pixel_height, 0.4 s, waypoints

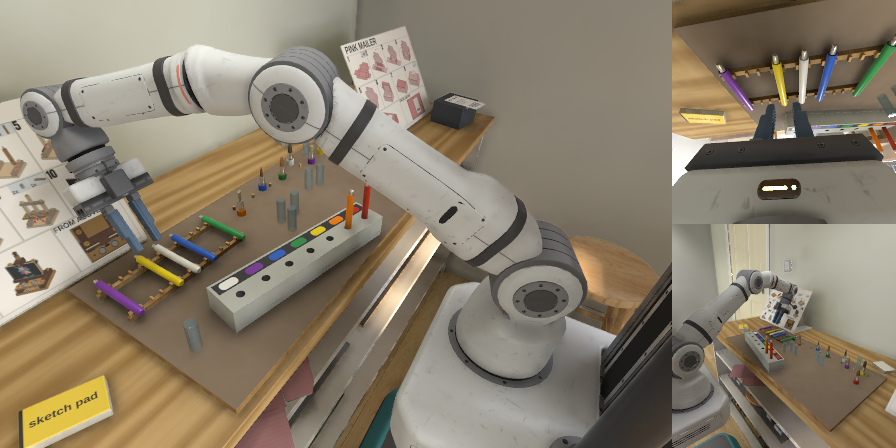R -295 414 501, 46 85 -27, 56 -4 83, 24. Base. Camera 502, 3 59 81, 100 -5 0

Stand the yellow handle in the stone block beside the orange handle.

R151263034493496498500 B500500500
